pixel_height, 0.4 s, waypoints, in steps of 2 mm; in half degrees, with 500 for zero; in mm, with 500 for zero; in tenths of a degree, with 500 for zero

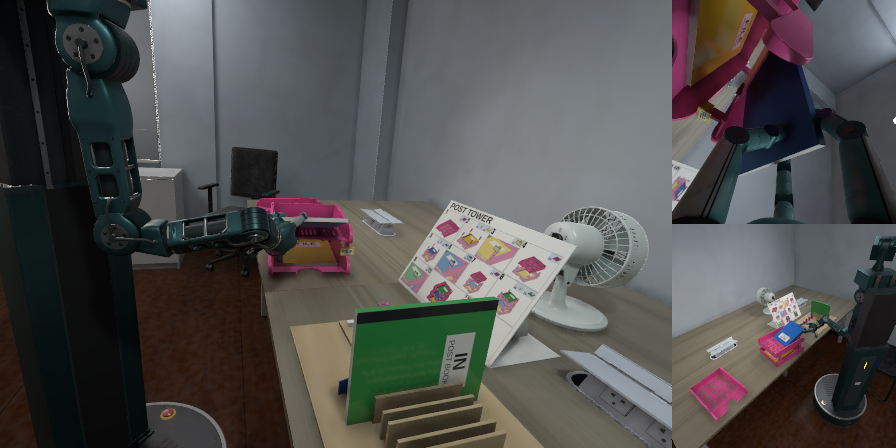R -106 275 956, 21 -7 98, -16 -99 -3, 32, tips 0 -4 148, 31 18 156, -29 17 156. Base. Camera 1211, 2 27 96, 100 -7 0

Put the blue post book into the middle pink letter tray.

R291233451496503507485t500521486i489493497m510494497
